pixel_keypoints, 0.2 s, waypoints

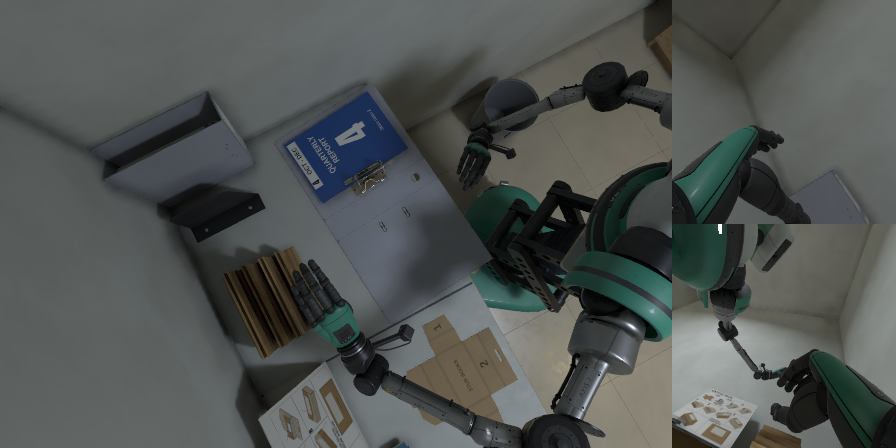R 363 -108 1149, -46 88 -10, -1 -12 -99, 24, tips 15 27 125, 21 66 125, 4 66 126, -12 67 122, -27 69 109. L -36 100 810, -51 -75 41, 18 37 91, 96, tips 15 12 123, 21 -105 124, 4 -106 126, -13 -107 122, -28 -105 102. Base. Camera 2008, -1 -13 -99

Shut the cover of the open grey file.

R646387520t500500500i500500500m500499500r500500500l500500500 L512652530486586526473563529t500500500i501499500m500500500r500500500l501501500 B500500500
